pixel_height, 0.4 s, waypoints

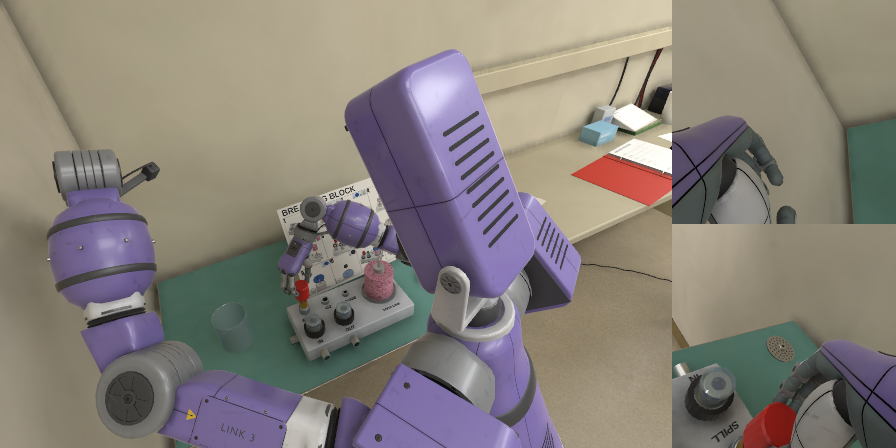R -150 754 709, 0 100 0, -63 0 -78, 35, tips 15 20 124, 24 71 125, 6 70 125, -11 43 55. L -426 425 510, 0 100 1, 82 0 -57, 12, tips 17 -28 106, 17 -66 108, 6 -43 74, -10 -41 66. Base. Camera 910, -4 61 79, 100 7 0

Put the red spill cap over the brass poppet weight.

R300291131499501500486t501513497i499493499m500495498r500500500 L118249485500500500500t500501501i500501500m500500499r500500499 B500500500
